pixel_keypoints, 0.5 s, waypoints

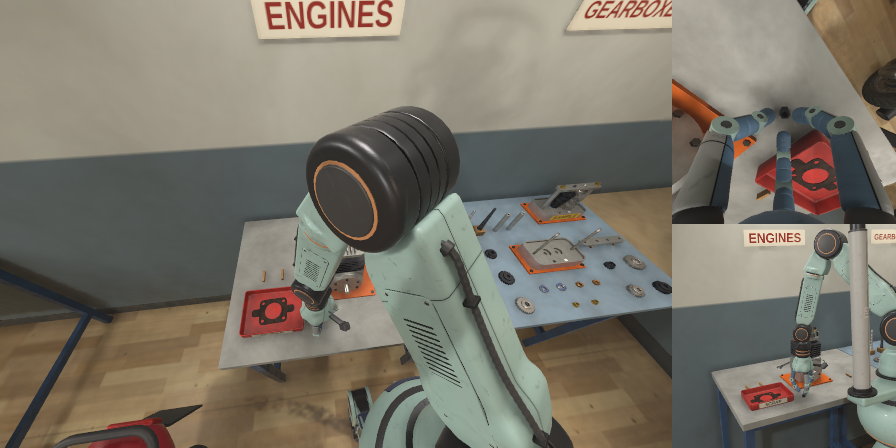R -49 290 682, 1 65 76, -92 31 -26, 25, tips 0 -20 147, 18 9 147, -18 10 147. Base. Head -8 50. Camera 744, 0 -64 -77

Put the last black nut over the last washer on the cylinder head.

R482622524489641518478648521t500501500i500500500m500500500 B500500500
